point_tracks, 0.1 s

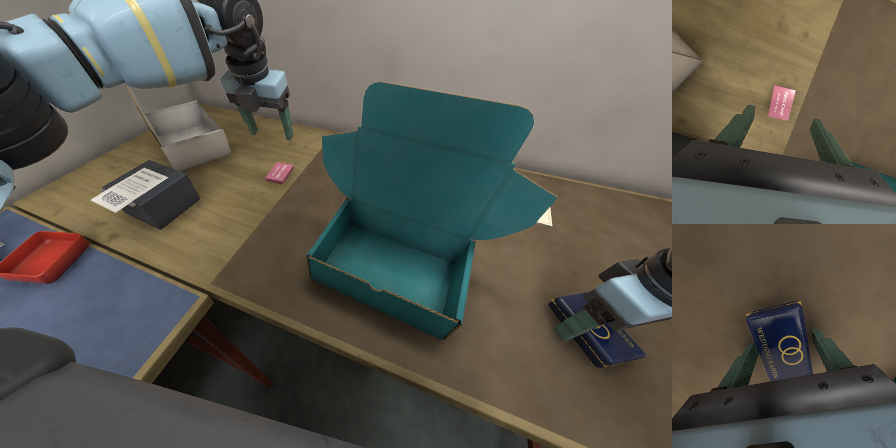R 385 154 372, 0 67 74, -99 13 -11, 76. L -146 -208 549, 6 52 85, 96 20 -19, 77. Base. Head 13 48. Camera 395, 0 -66 -75
0: (669.8, 287.4, 0.283)
1: (616.9, 319.6, 0.377)
2: (561.9, 330.8, 0.367)
10: (250.9, 74.0, 0.447)
11: (289.9, 132.5, 0.540)
12: (250.2, 126.8, 0.558)
base: (0.000, 0.000, 0.000)
head: (0.222, 0.844)

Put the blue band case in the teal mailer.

0: (669.6, 287.4, 0.283)
1: (616.0, 319.8, 0.377)
2: (562.7, 330.6, 0.367)
head: (0.223, 0.844)
